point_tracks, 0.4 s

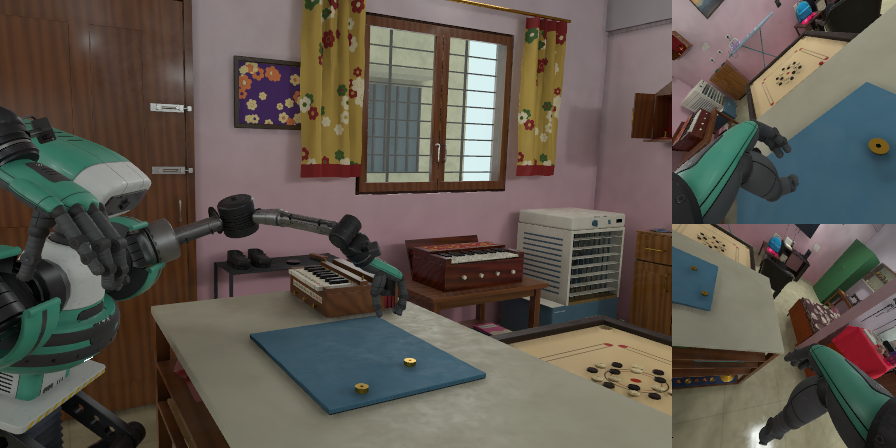R -310 59 631, -2 99 13, 99 3 -11, 96, tips 15 -12 123, 21 106 124, 4 106 125, -13 107 122, -28 104 102. L 124 204 1267, 1 99 14, -90 7 -42, 33, tips 15 -23 125, 24 -71 126, 6 -71 126, -10 -41 66, -21 -39 59. Base. Camera 466, 2 -99 -13
0: (66.4, 170.4, 0.615)
1: (25.5, 270.6, 0.637)
2: (118.1, 275.0, 0.625)
3: (0.015, -0.012, 0.123)
4: (0.021, 0.106, 0.124)
5: (0.004, 0.106, 0.125)
6: (-0.013, 0.107, 0.122)
7: (-0.028, 0.104, 0.102)
10: (387.6, 259.4, 1.250)
11: (377.9, 310.8, 1.256)
12: (397.1, 307.6, 1.278)
13: (0.015, -0.023, 0.125)
14: (0.024, -0.071, 0.126)
15: (0.006, -0.071, 0.126)
16: (-0.010, -0.041, 0.066)
17: (-0.021, -0.039, 0.059)
base: (0.000, 0.000, 0.000)

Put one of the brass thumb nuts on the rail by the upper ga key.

0: (66.3, 170.5, 0.614)
1: (25.3, 270.7, 0.637)
2: (118.0, 275.1, 0.624)
10: (404.7, 280.7, 1.152)
11: (393.2, 336.3, 1.157)
12: (414.0, 332.8, 1.179)
13: (0.014, -0.023, 0.125)
